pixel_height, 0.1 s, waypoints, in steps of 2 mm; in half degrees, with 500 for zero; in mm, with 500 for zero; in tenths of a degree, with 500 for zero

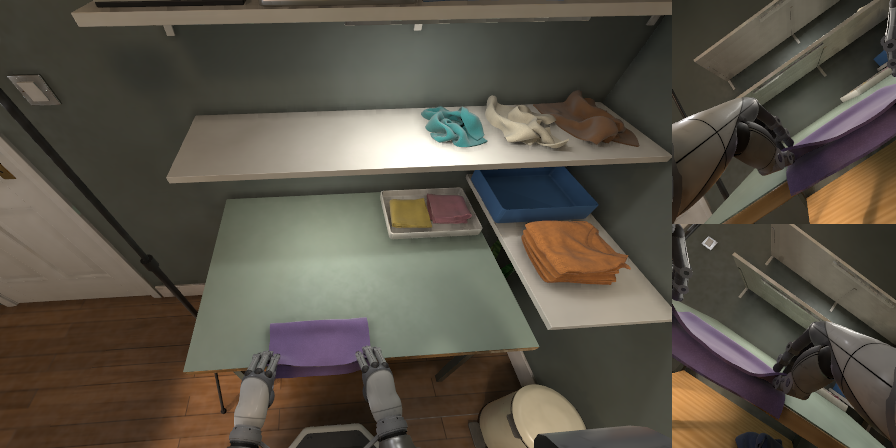R 70 785 218, -15 64 75, -13 -76 63, 6, tips 17 39 134, 26 60 136, 7 62 136, -11 61 132. L -158 785 207, 6 64 76, -5 77 -64, 7, tips 17 -40 134, 25 -64 136, 7 -62 136, -12 -61 132. Base. Camera 1623, 0 76 65, 100 0 0

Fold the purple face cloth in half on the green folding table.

R362358419500500500525t498486500i500516500m499513499r500518501 L272363419500500500525t497515500i499489499m500487499r500482501 B500500500
